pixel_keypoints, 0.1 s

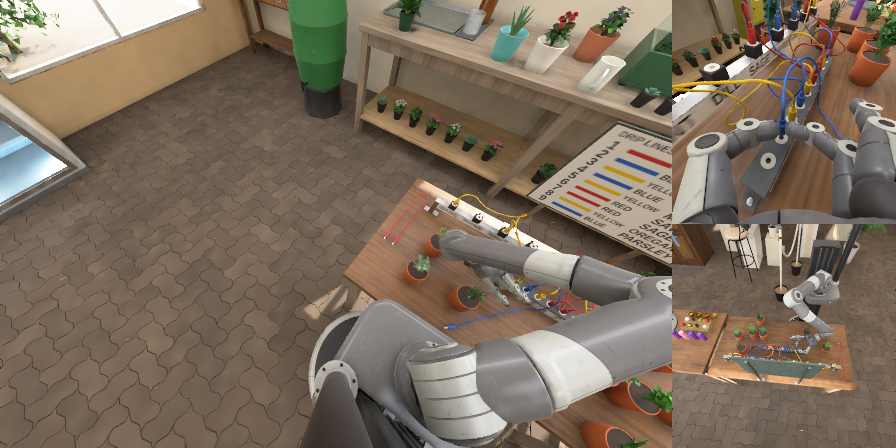R 614 175 790, 86 40 31, -22 84 -49, 6, tips 0 -18 158, 30 94 177, 0 11 161, -30 97 175. Base. Head 35 61. Camera 857, 0 -49 -87

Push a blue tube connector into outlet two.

R648556507670570504670577511t500508494i500500500m500488493r500497501 B500500500
